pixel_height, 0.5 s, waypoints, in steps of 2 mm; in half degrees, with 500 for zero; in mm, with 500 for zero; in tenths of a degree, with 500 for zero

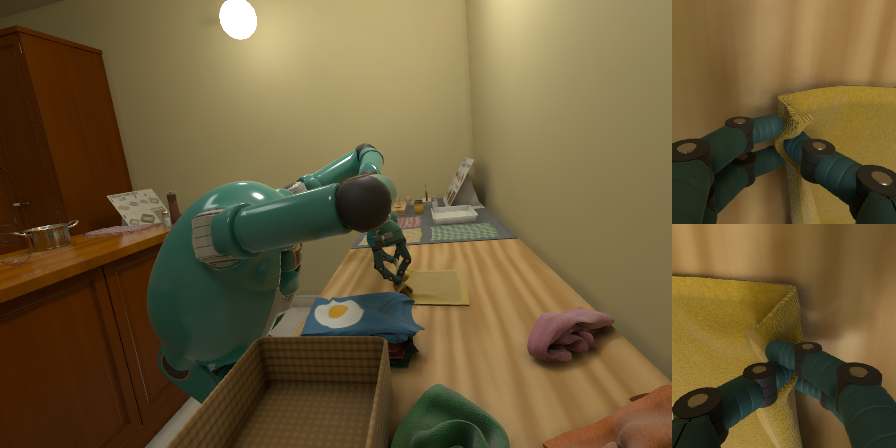R 118 320 880, 20 98 -5, -95 21 22, 0, tips 0 -1 144, 12 -4 144, -12 13 146. L 133 316 1043, 20 98 -5, 95 -20 -23, 0, tips 0 8 144, 12 -8 145, -12 -7 144. Base. Camera 1156, -2 18 98, 99 12 0

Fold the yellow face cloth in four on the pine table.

R404271425501500505500t500526481i500481487m500476488 L401250429501500506500t500471482i500522488m500518490 B500500500
